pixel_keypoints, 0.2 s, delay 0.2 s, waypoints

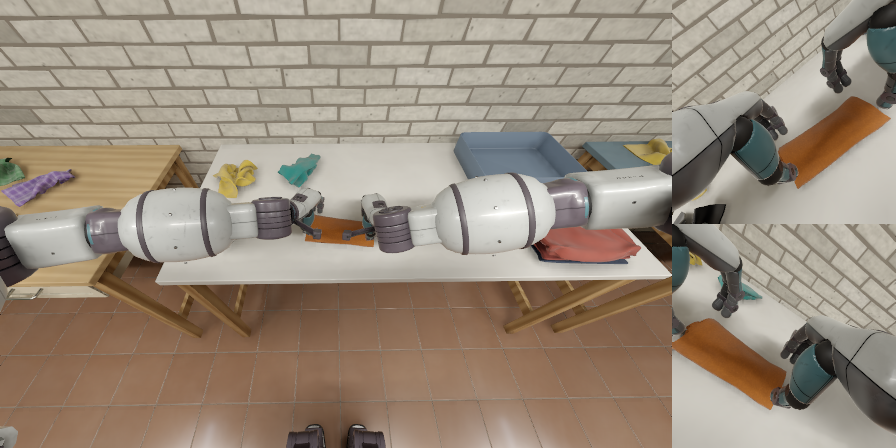R 100 1 751, 0 43 90, 0 -90 43, 59, tips 21 18 153, 30 98 154, 6 98 155. L -72 -15 762, 7 43 90, -27 88 -40, 59, tips 21 -18 153, 30 -98 154, 6 -98 155. Base. Head 0 52. Camera 1484, 0 -62 -79

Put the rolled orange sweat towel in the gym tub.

R536469507531516504530479509t500499500i500500500m500500500 L471461507474504509480476504t500501500i500499500m500500500 B500500500 E500500
